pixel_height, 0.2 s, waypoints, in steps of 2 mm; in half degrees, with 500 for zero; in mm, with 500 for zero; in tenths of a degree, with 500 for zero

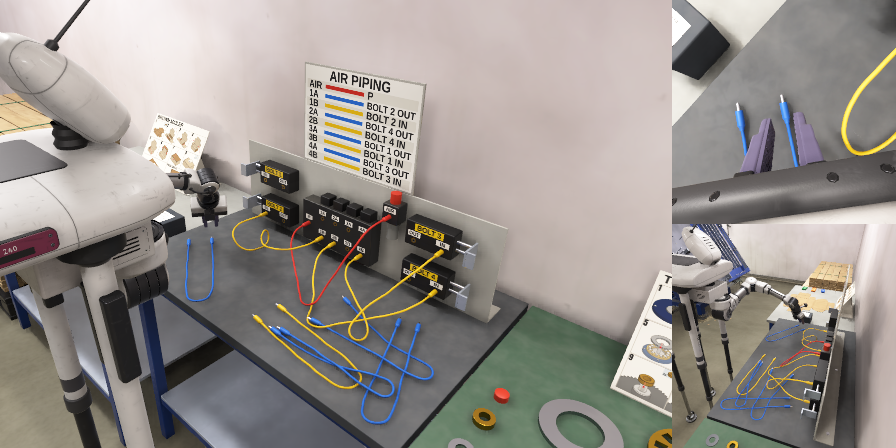R -394 763 1464, -12 87 48, 97 0 24, 23. Base. Camera 1705, 2 46 89, 100 -4 0

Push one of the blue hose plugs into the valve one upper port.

R211236439500501500500 B500500500
